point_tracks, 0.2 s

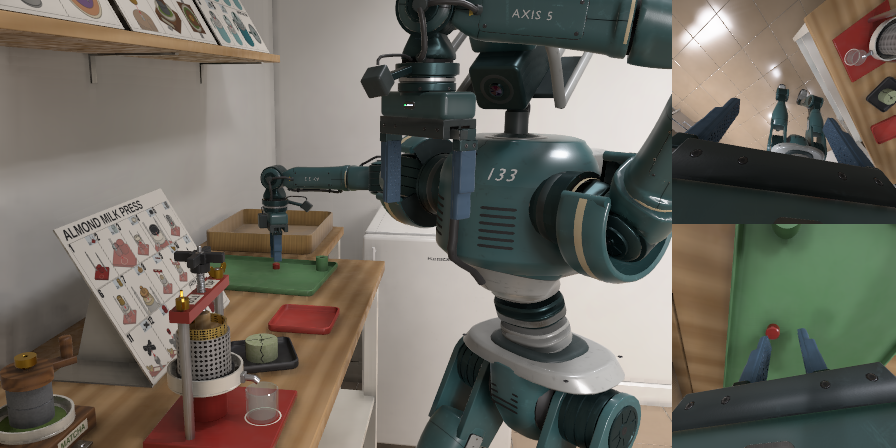R -160 83 1702, -1 98 20, 26 20 -94, 36. L 100 -28 729, 0 98 21, -53 -18 83, 110. Base. Camera 491, 0 -98 -21
0: (274.4, 209.7, 1.677)
1: (273.2, 251.4, 1.729)
2: (276.9, 256.5, 1.676)
10: (425.6, 91.4, 0.703)
11: (388.4, 190.6, 0.783)
12: (462.4, 207.5, 0.675)
base: (0.000, 0.000, 0.000)

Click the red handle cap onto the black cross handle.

0: (274.5, 210.5, 1.693)
1: (273.1, 251.7, 1.744)
2: (277.3, 256.8, 1.691)
10: (425.7, 91.2, 0.703)
11: (388.5, 190.5, 0.782)
12: (462.6, 207.4, 0.675)
